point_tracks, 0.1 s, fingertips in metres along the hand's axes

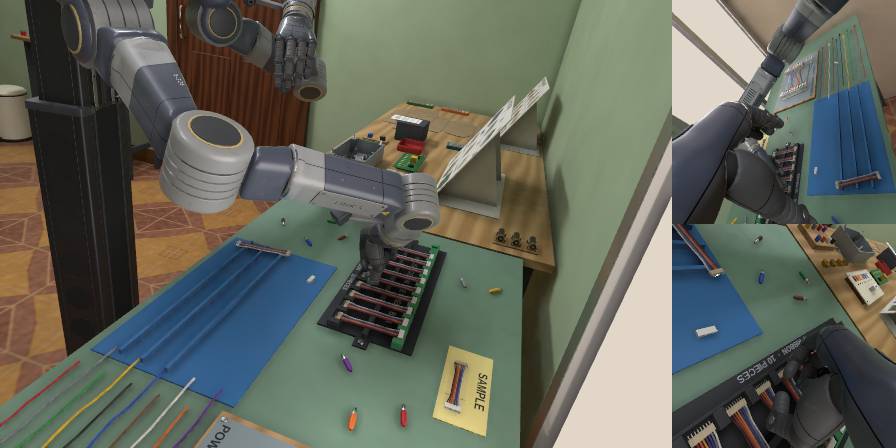R 58 97 872, -12 88 46, -15 -47 87, 7, tips 18 31 106, 18 63 107, 6 43 75, -10 40 66, -21 39 60. L -102 -267 910, -11 98 19, -8 -20 98, 96, tips 15 12 123, 21 -106 124, 4 -106 125, -13 -107 122, -28 -104 102. Base. Camera 490, 12 -89 -44
0: (377.0, 218.0, 0.818)
1: (367.8, 279.7, 0.861)
2: (364.9, 271.5, 0.884)
3 thumb: (0.018, 0.031, 0.106)
4 index: (0.018, 0.063, 0.107)
5 middle: (0.006, 0.043, 0.075)
6 ring: (-0.010, 0.040, 0.066)
7 little: (-0.021, 0.039, 0.060)
10: (287.7, 18.6, 0.887)
11: (282.8, 86.9, 0.967)
12: (280.9, 81.8, 0.854)
13 thumb: (0.015, 0.012, 0.123)
14 index: (0.021, -0.106, 0.124)
15 middle: (0.004, -0.106, 0.125)
16 ring: (-0.013, -0.107, 0.122)
17 little: (-0.028, -0.104, 0.102)
base: (0.000, 0.000, 0.000)

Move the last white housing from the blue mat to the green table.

0: (356.5, 215.7, 0.824)
1: (350.9, 277.0, 0.868)
2: (343.3, 269.5, 0.888)
10: (287.5, 18.6, 0.887)
11: (282.8, 87.0, 0.967)
12: (280.8, 81.8, 0.854)
